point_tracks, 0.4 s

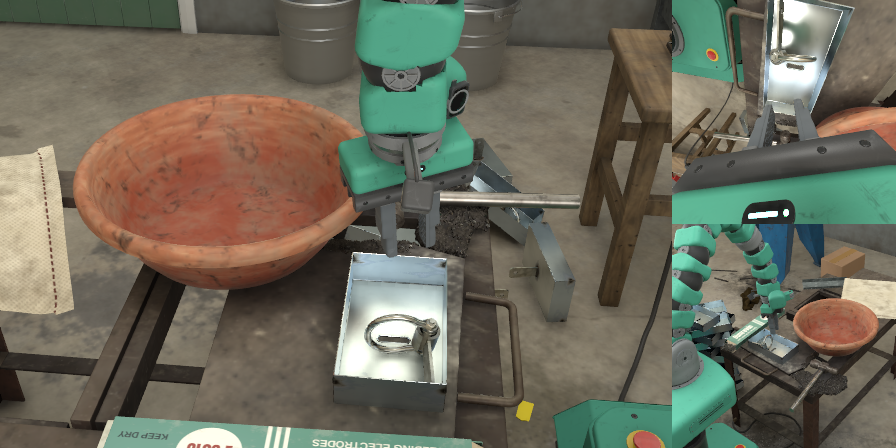R 70 13 778, 9 70 71, -96 26 -14, 28. Camera 592, 0 -81 -59
0: (404.1, 140.5, 0.693)
1: (430.3, 229.6, 0.781)
2: (383.8, 242.4, 0.775)

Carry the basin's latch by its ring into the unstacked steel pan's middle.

0: (377.8, 143.6, 0.698)
1: (416.4, 232.9, 0.781)
2: (376.0, 256.0, 0.767)
